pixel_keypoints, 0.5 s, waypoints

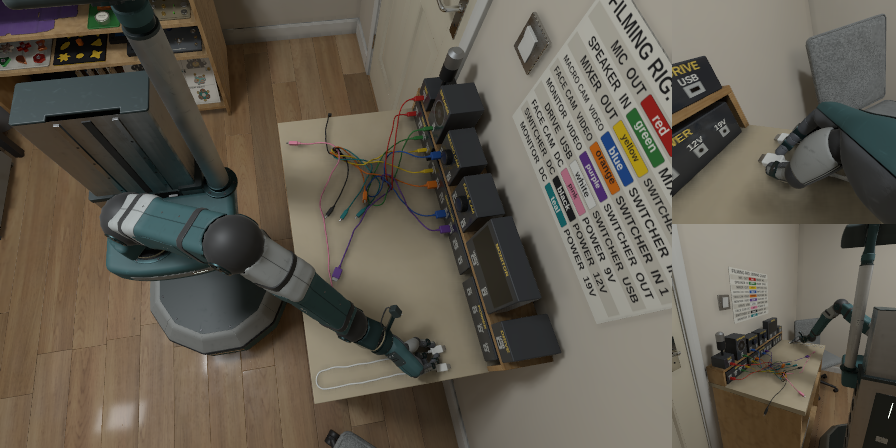R 237 311 947, 77 -3 63, 32 88 -35, 4, tips 16 33 124, 16 60 125, 7 44 71. Base. Camera 996, 4 -38 -92

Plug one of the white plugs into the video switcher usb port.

R563707486594683486597693489t500514496i503485495m500500494 B500500500
